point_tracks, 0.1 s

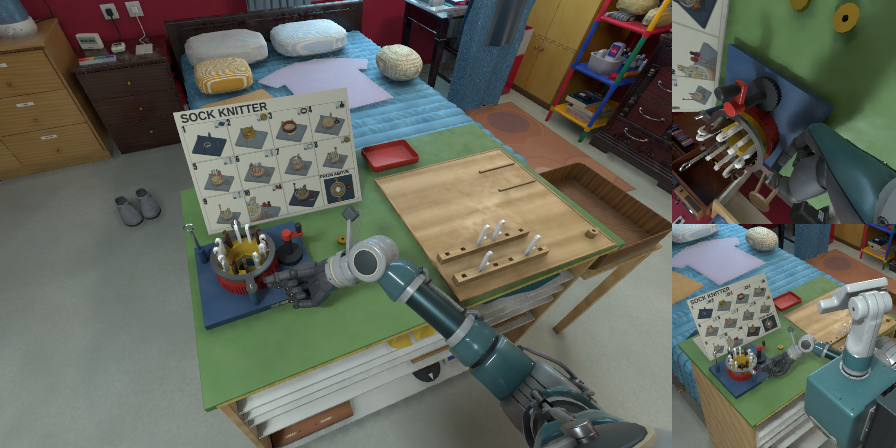R -126 116 664, -99 12 -3, 3 46 89, 5, tips 15 32 124, 16 60 125, 6 44 74, -10 40 66, -21 39 60. Base. Head -20 47. Camera 649, 0 -68 -73
0: (331.5, 273.5, 0.667)
1: (270.8, 279.2, 0.653)
2: (273.3, 283.0, 0.675)
3: (0.015, 0.032, 0.124)
4: (0.016, 0.060, 0.125)
5: (0.006, 0.044, 0.074)
6: (-0.010, 0.040, 0.066)
7: (-0.021, 0.039, 0.060)
base: (0.000, 0.000, 0.000)
head: (-0.349, 0.821)

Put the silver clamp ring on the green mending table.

0: (328.8, 273.2, 0.669)
1: (268.1, 279.0, 0.655)
2: (270.8, 282.8, 0.677)
4: (0.015, 0.061, 0.125)
